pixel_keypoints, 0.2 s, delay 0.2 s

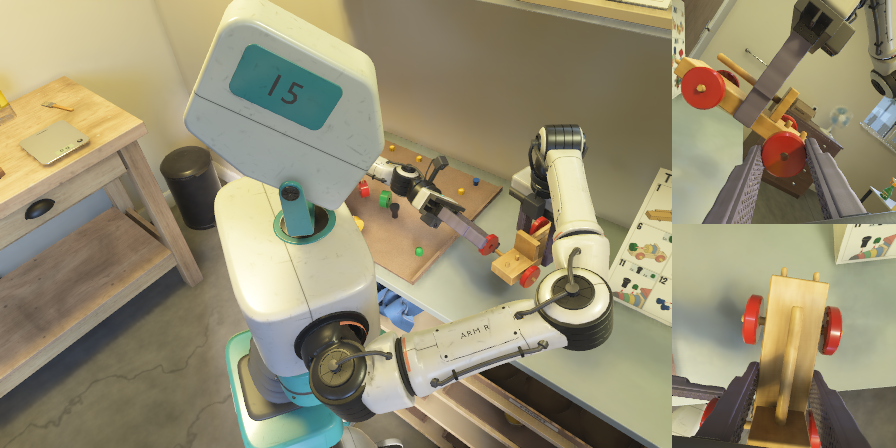R 393 51 997, 12 70 70, 55 54 -63, 52. L 306 39 1027, 55 54 -63, -66 -17 -73, 46. Base. Camera 987, -12 -70 -70

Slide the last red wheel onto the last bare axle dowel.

R706472499684524496709550503 L609482499643524502655530495 B500500500
